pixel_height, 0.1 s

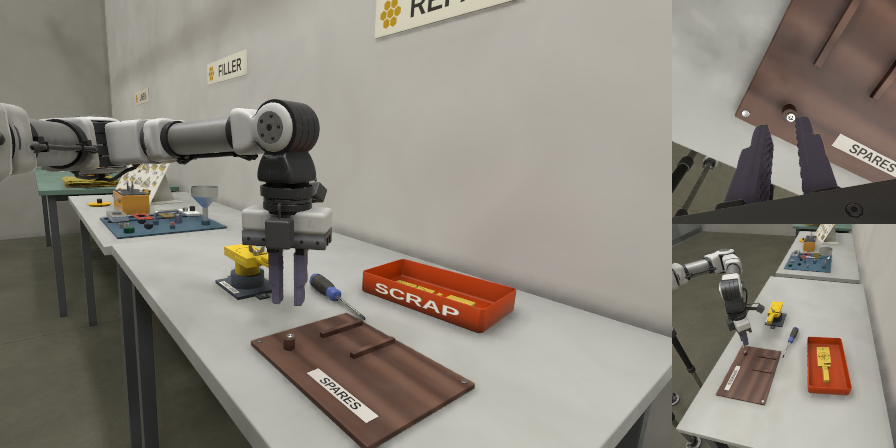R -58 201 510, 2 100 3, 98 -2 -18, 20. Base. Camera 285, 1 19 98, 100 -4 0

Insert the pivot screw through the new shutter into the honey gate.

R288308066497491503500 B500500500
